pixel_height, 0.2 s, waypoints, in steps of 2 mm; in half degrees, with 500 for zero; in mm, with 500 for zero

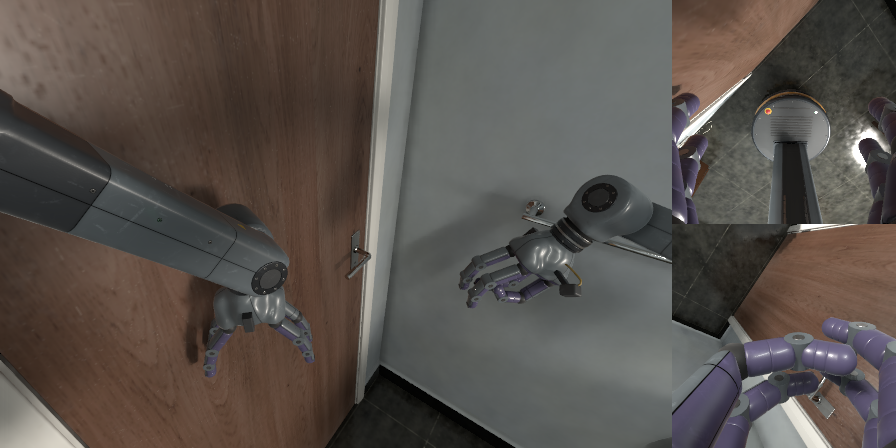R 302 505 470, -50 86 6, -86 -49 -11, 0, tips 22 34 122, 22 45 176, -22 45 176, -22 21 155. L -139 548 377, 0 100 0, 99 0 16, 151, tips 22 88 176, 22 -88 176, -22 -88 176, -22 88 176. Camera 1665, 0 57 82, 100 0 0

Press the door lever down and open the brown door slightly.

R468287580506507526500t500500499i500500500m500500500r500502495 L260351558500500500500
